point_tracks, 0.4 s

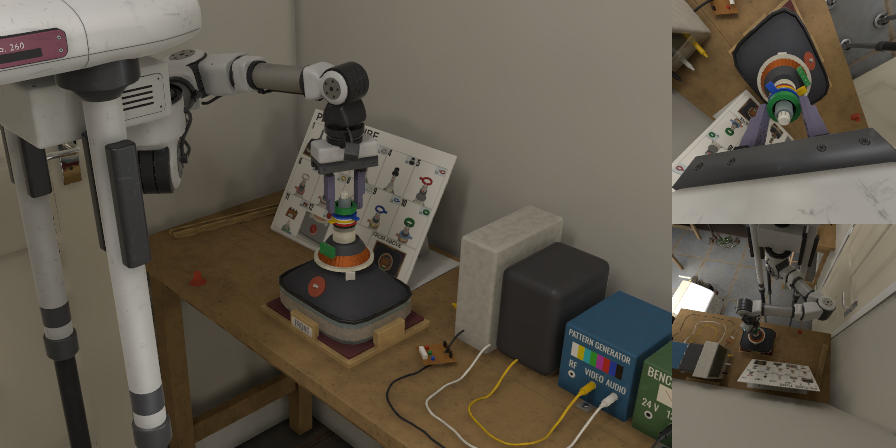R 15 -38 1493, 0 89 45, -93 16 -32, 43. Base. Camera 1635, 0 -90 -44
0: (343.5, 140.1, 1.439)
1: (359.4, 199.6, 1.503)
2: (327.3, 204.9, 1.483)
base: (0.000, 0.000, 0.000)

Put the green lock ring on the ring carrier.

0: (343.2, 140.2, 1.440)
1: (355.6, 205.5, 1.482)
2: (330.6, 199.0, 1.507)
